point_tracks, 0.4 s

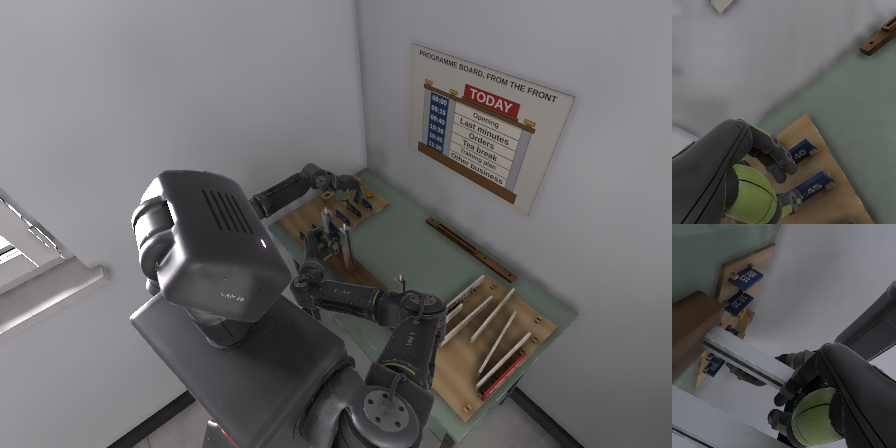R 0 38 1041, 74 -44 50, -67 -49 56, 0, tips 15 37 124, 16 56 126, 6 44 74, -10 40 66, -22 39 60. L 60 -76 1258, 19 62 76, -78 56 -26, 13, tips 15 -33 125, 24 -61 125, 6 -60 126, -10 -40 66, -21 -39 59. Base. Camera 939, -12 -67 -73
0: (302.7, 256.0, 0.981)
1: (337.4, 237.6, 1.035)
2: (332.8, 234.1, 1.047)
3: (0.015, 0.037, 0.124)
4: (0.016, 0.056, 0.126)
5: (0.006, 0.044, 0.074)
6: (-0.010, 0.040, 0.066)
7: (-0.022, 0.039, 0.060)
10: (346.4, 177.0, 1.167)
11: (348.5, 204.0, 1.254)
12: (355.8, 198.8, 1.262)
13: (0.015, -0.033, 0.125)
14: (0.024, -0.061, 0.125)
15: (0.006, -0.060, 0.126)
16: (-0.010, -0.040, 0.066)
17: (-0.021, -0.039, 0.059)
base: (0.000, 0.000, 0.000)

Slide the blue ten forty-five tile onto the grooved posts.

0: (302.7, 256.0, 0.981)
1: (337.4, 237.7, 1.036)
2: (332.7, 234.1, 1.047)
3: (0.015, 0.038, 0.124)
5: (0.007, 0.044, 0.075)
6: (-0.010, 0.039, 0.066)
7: (-0.021, 0.039, 0.060)
10: (347.1, 183.6, 1.187)
11: (349.1, 209.8, 1.274)
12: (356.2, 204.6, 1.283)
14: (0.023, -0.060, 0.125)
